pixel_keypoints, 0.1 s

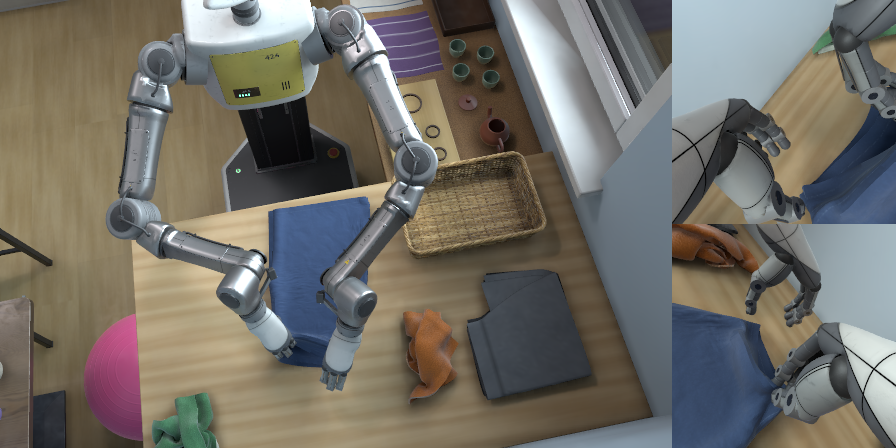R -134 292 1473, 4 39 92, 63 71 -32, 0, tips 18 48 132, 26 62 136, 6 59 135, -11 55 131. L -2 351 1452, 1 47 88, 32 -84 44, 59, tips 12 -13 134, 25 -89 135, 6 -89 135, -11 -89 131. Base. Camera 1534, -4 -38 -92

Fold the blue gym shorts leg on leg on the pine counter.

R442662504445673504450682504t501512495i498489496m500495498r500500500 L498689500503689499494730501t500499500i500500500m500500500r500500500 B500500500
